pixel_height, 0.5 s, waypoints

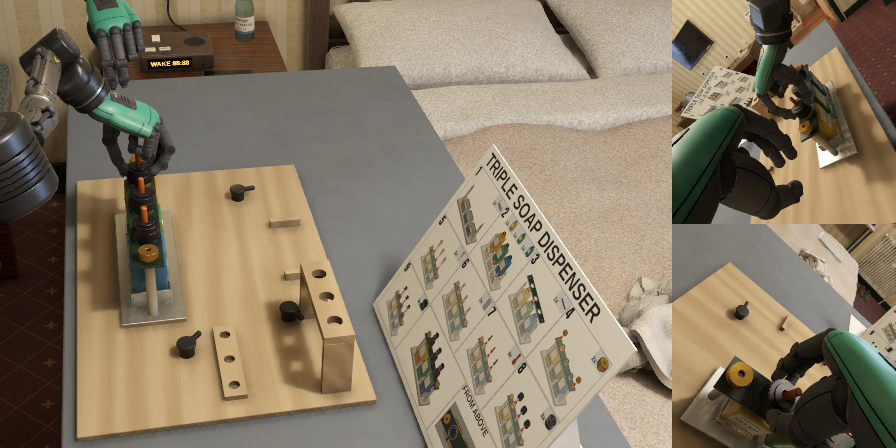R -266 760 1248, 1 100 1, 96 -1 26, 26, tips 12 26 124, 24 65 125, 7 69 126, -10 43 56, -22 42 51. L -327 701 1418, 18 96 -23, -37 28 89, 20, tips 15 -29 125, 24 -64 125, 6 -64 126, -10 -40 66, -21 -39 59. Base. Camera 902, 2 56 82, 100 -4 0

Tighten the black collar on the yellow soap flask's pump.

R137164143500500500511t500494500i500507500m500506500r500500501l501499501 L114077202500500500499t500500500m500500500r500500500l499500499 B500500500
